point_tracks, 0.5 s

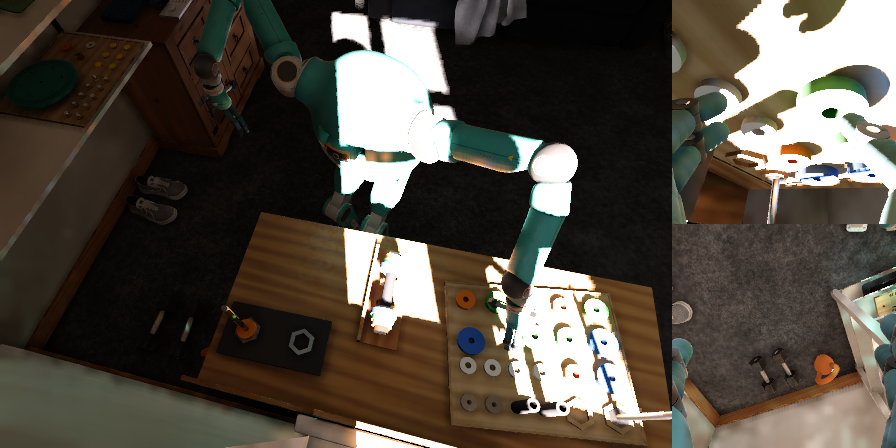R -381 -358 1340, 3 47 88, 83 48 -29, 126, tips 0 -75 146, 12 74 147, -12 74 147. L 525 317 1073, 35 72 60, 65 -65 40, 78, tips 0 48 146, 12 -47 147, -12 -47 147. Base. Camera 1181, -4 -48 -88
0: (216.3, 95.2, 1.234)
1: (211.7, 113.0, 1.361)
2: (242.6, 129.9, 1.319)
3: (0.000, -0.075, 0.146)
4: (0.012, 0.074, 0.147)
5: (-0.012, 0.074, 0.147)
10: (518.7, 310.6, 1.001)
11: (529.0, 322.4, 1.092)
12: (513.1, 349.0, 1.053)
13: (0.000, 0.048, 0.146)
14: (0.012, -0.047, 0.147)
15: (-0.012, -0.047, 0.147)
base: (0.000, 0.000, 0.000)

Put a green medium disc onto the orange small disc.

10: (534.5, 303.7, 1.008)
11: (543.3, 315.2, 1.101)
12: (528.8, 342.0, 1.061)
